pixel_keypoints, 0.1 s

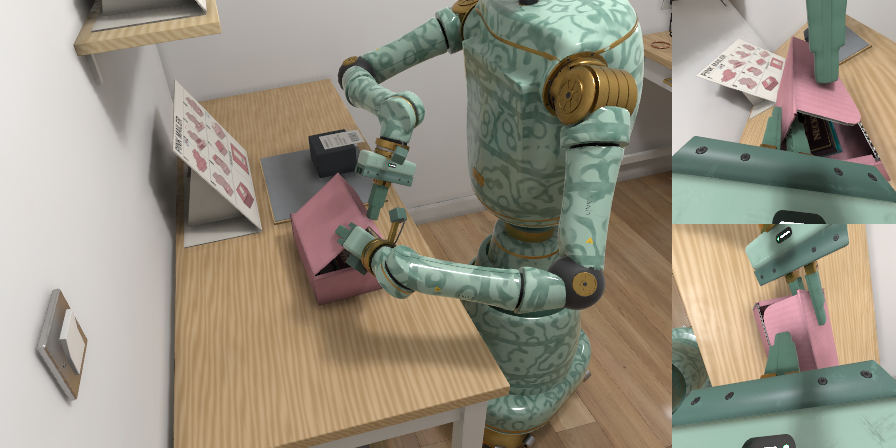R 76 -22 1133, -26 95 20, -91 -17 -38, 0. L 18 19 1119, -46 -30 83, 67 50 55, 9. Base. Camera 819, -9 -79 -60

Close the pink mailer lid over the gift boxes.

R553412515538495513527491510 L541547505512518501507511505 B500500500
